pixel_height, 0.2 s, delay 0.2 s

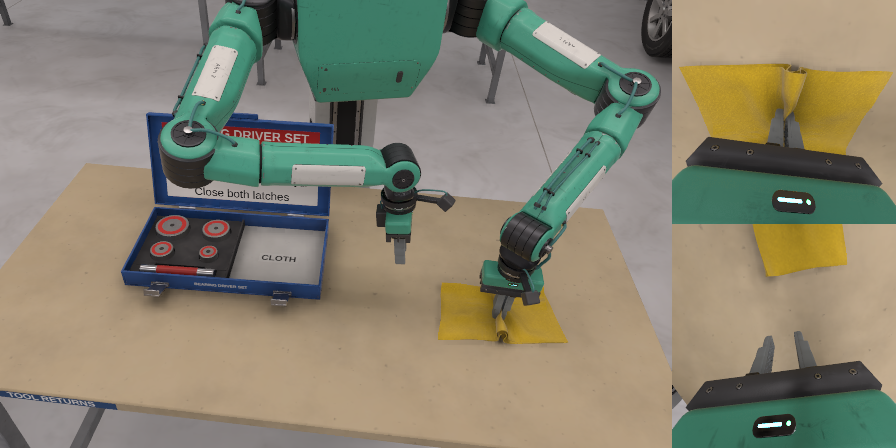R 160 774 830, 13 99 -2, -15 0 -99, 30. L 366 861 748, -1 100 0, -99 -1 16, 3. Base. Camera 876, 2 65 76, 100 -3 0

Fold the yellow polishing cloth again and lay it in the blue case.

R400251101 L499309022500500500497 B500500500
